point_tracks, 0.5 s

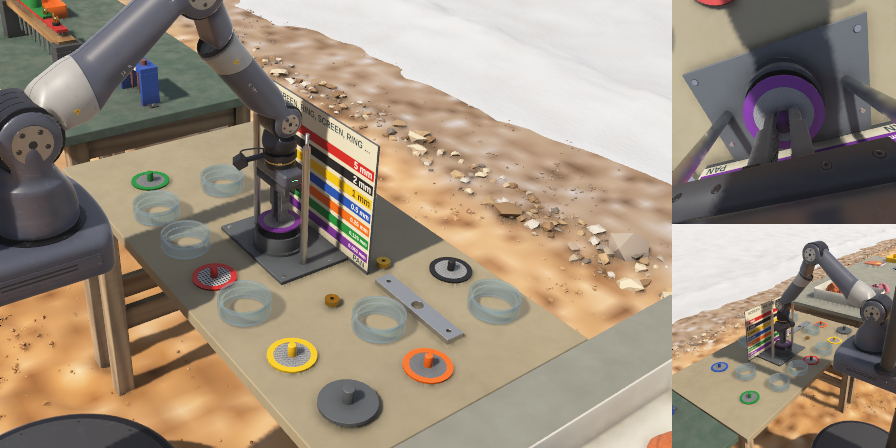R -120 -23 1704, -4 84 54, -59 -46 67, 15. Base. Camera 975, 5 -85 -53
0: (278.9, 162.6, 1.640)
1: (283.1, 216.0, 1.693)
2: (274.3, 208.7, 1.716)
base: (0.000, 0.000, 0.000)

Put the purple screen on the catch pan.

0: (279.3, 165.6, 1.643)
1: (282.5, 218.1, 1.698)
2: (275.6, 212.3, 1.717)
